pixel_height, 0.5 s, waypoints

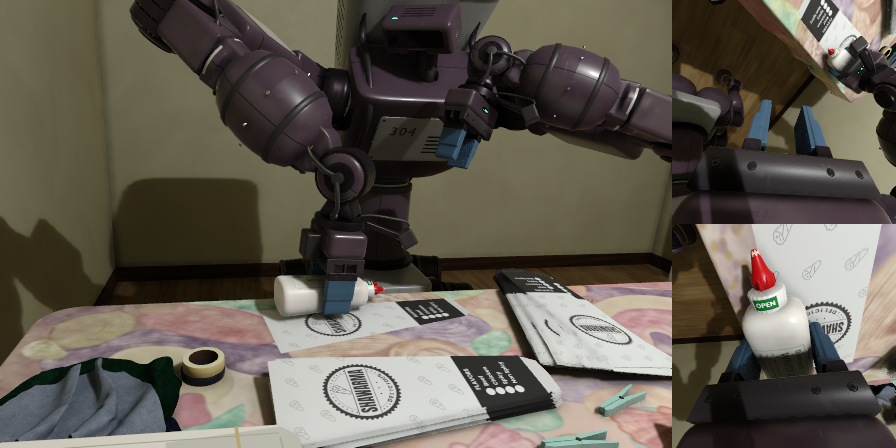R 4 290 658, -9 100 -3, 32 0 -95, 58. L 206 111 855, -31 91 -27, -67 -42 -61, 32. Camera 313, 1 27 96, 100 -5 0

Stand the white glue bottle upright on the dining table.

R328280044498502496497 L452155203500499500500
